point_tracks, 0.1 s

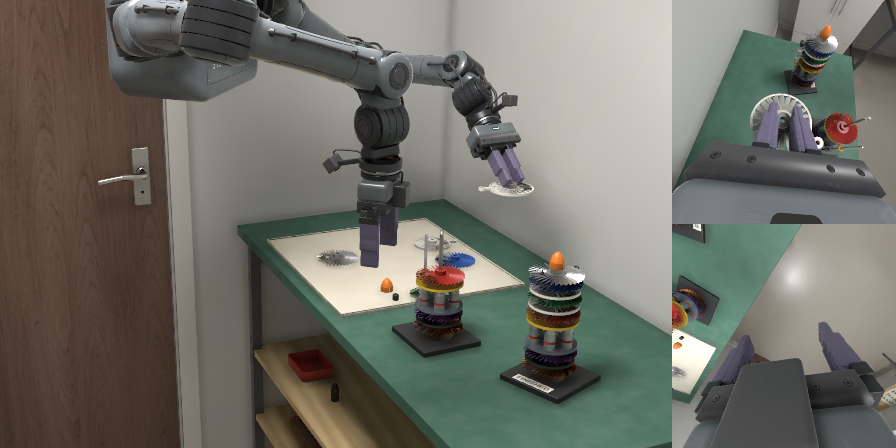R 70 40 1650, 0 94 33, -33 31 -89, 94. L 356 -92 2050, 32 84 -44, -91 14 -40, 19. Base. Camera 893, 0 -94 -33
0: (379.5, 176.7, 1.611)
1: (388.1, 236.0, 1.701)
2: (367.8, 259.4, 1.600)
10: (487.7, 130.1, 2.103)
11: (502.6, 178.5, 2.042)
12: (518.9, 176.1, 2.058)
base: (0.000, 0.000, 0.000)

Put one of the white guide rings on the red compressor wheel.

0: (379.6, 176.8, 1.611)
1: (388.1, 236.1, 1.702)
2: (367.8, 259.4, 1.600)
10: (487.5, 129.9, 2.103)
11: (506.4, 177.8, 2.046)
12: (514.8, 176.5, 2.054)
base: (-0.019, 0.021, -0.108)
